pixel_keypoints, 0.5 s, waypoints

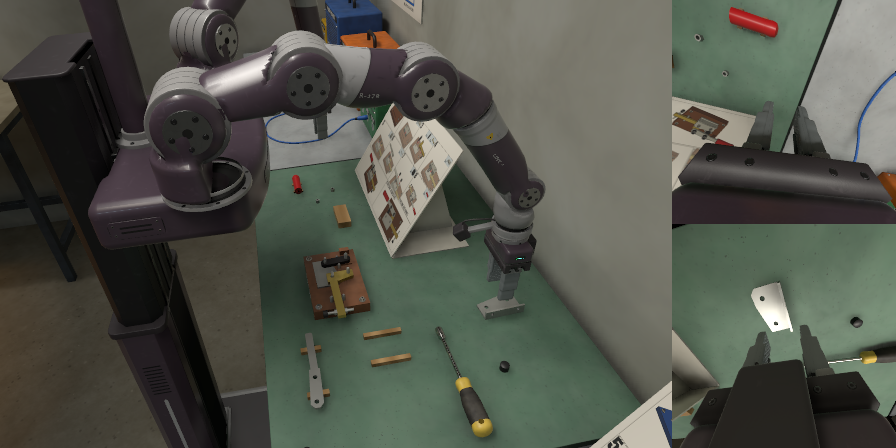R 319 117 949, 6 80 59, 14 58 -80, 42. L -44 -269 1425, 5 81 59, -26 -56 79, 29. Base. Camera 758, -6 -80 -59

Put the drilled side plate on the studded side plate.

R679529509663583508677616509 L481302500 B500500500
